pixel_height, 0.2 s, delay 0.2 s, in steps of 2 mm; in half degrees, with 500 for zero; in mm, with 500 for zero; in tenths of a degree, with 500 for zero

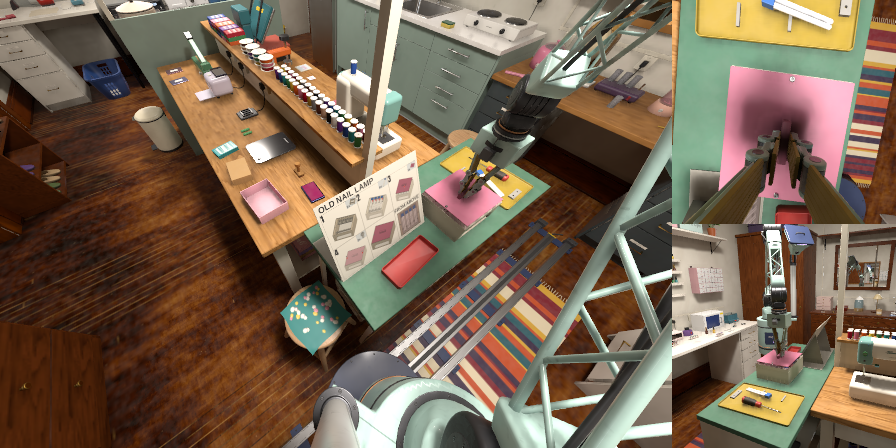R 488 626 565, 0 100 0, 57 0 -82, 13. Base. Camera 1565, 0 83 55, 100 0 0

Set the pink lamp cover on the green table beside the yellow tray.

R468184478500493500487 B500500500
